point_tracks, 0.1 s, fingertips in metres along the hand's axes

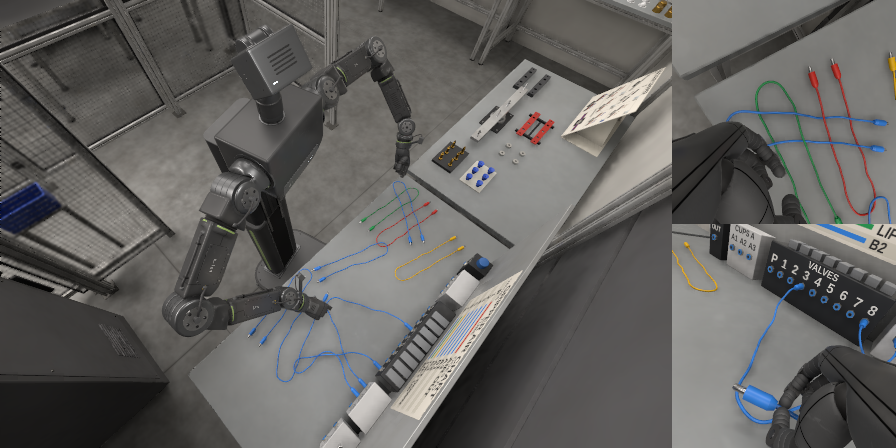R -48 290 1103, 15 16 98, 88 43 -20, 0, tips 15 33 90, 16 46 90, 6 37 53, -8 34 48, -18 34 44. L 266 -200 1267, -37 93 -9, -41 -25 -88, 10, tips 15 -23 90, 14 -56 92, 5 -37 62, -8 -34 55, -18 -33 50. Base. Camera 1160, 2 -46 -89
0: (315.0, 305.9, 0.986)
1: (319.6, 301.1, 1.105)
2: (324.3, 303.8, 1.101)
3 thumb: (0.015, 0.033, 0.090)
4 index: (0.016, 0.046, 0.090)
5 middle: (0.006, 0.037, 0.053)
6 ring: (-0.008, 0.034, 0.048)
7 little: (-0.018, 0.034, 0.044)
10: (408.4, 149.4, 1.277)
11: (397.6, 173.9, 1.253)
12: (399.3, 176.7, 1.280)
13 thumb: (0.015, -0.023, 0.090)
14 index: (0.014, -0.056, 0.092)
15 middle: (0.005, -0.037, 0.062)
16 ring: (-0.008, -0.034, 0.055)
17 little: (-0.018, -0.033, 0.050)
base: (0.000, 0.000, 0.000)

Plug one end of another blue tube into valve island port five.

0: (314.8, 304.1, 0.963)
1: (319.4, 299.3, 1.082)
2: (324.4, 302.0, 1.078)
3 thumb: (0.015, 0.040, 0.086)
4 index: (0.017, 0.039, 0.087)
5 middle: (0.006, 0.038, 0.053)
6 ring: (-0.009, 0.035, 0.047)
7 little: (-0.018, 0.035, 0.043)
10: (408.3, 149.4, 1.277)
11: (397.6, 173.9, 1.254)
12: (399.3, 176.7, 1.280)
14 index: (0.014, -0.055, 0.091)
